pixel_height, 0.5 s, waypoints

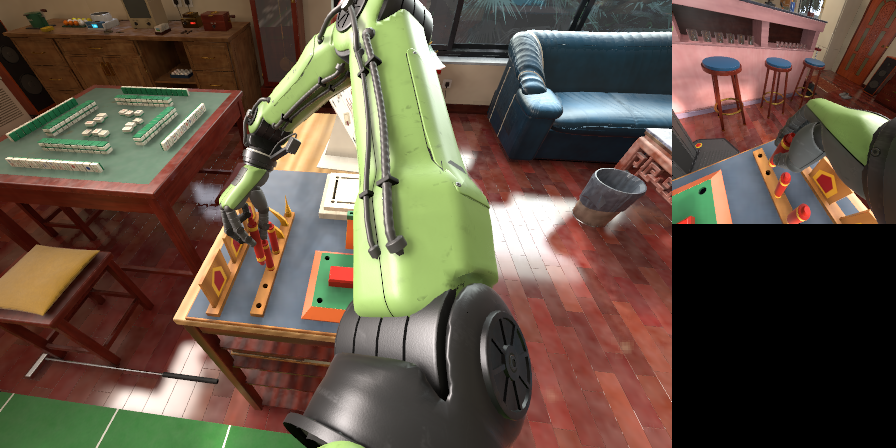R -166 437 392, 19 92 -34, -81 -4 -58, 11, tips 15 32 125, 24 58 126, 6 60 125, -10 41 60. Base. Head -62 46. Camera 607, -1 72 70, 100 1 0

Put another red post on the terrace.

R281166275477532479489t501507498i499495498m500498499r500500500
